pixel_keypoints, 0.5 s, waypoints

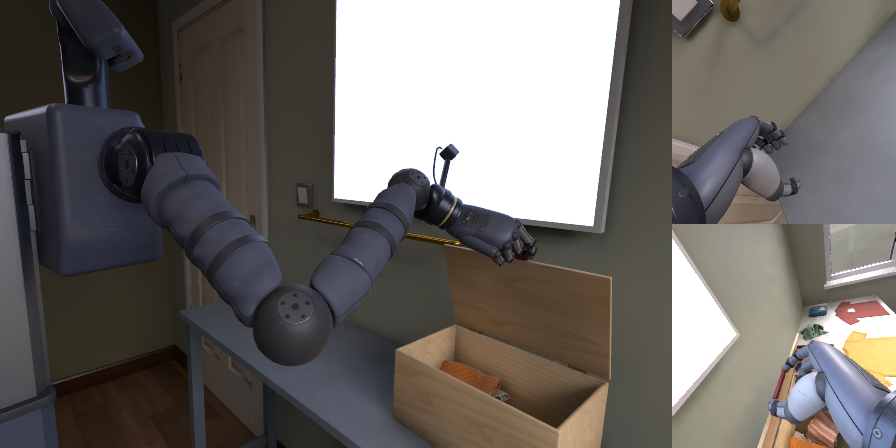R 314 47 684, 61 53 59, 63 13 -77, 29, tips 15 16 124, 15 76 125, 6 45 63, -10 43 56, -22 42 51. L -310 149 1331, 4 98 18, -89 12 -45, 52, tips 14 -14 124, 21 -80 126, 4 -80 126, -12 -81 121, -28 -83 109. Camera 506, 1 -99 -15

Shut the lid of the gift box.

R636496468655549463673555479t502519496i502481496m500500500r500500500l501499501 L407512500398565498421560502t500500500i500500500m500500500r500500500l500500500
